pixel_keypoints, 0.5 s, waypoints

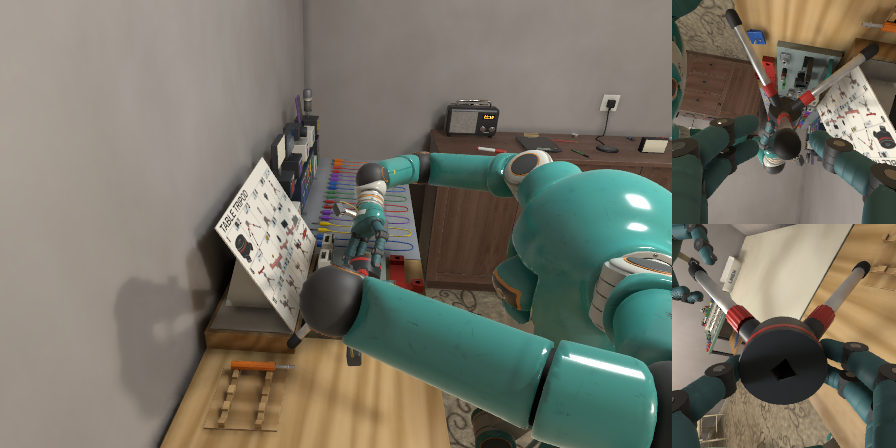R 57 87 885, -11 81 -57, -49 46 74, 56, tips 0 -39 145, 12 35 146, -12 34 146. L 32 111 688, 14 14 98, -99 7 14, 41, tips 0 30 145, 12 -29 147, -12 -29 147. Base. Camera 747, 1 -88 -47

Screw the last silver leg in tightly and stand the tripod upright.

R531491500536555506520572493t500538487i500469490m500469490 L512648484498611488541606488t500500500i500500500m500500500 B500500500
